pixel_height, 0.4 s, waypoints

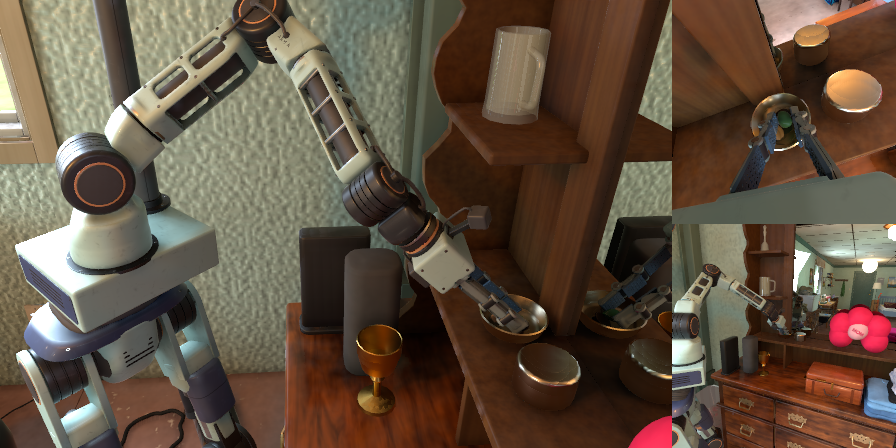R 259 495 627, 74 67 -3, -4 -1 -100, 25. Camera 744, 0 48 88, 100 0 0

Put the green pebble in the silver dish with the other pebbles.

R508311248500500500515
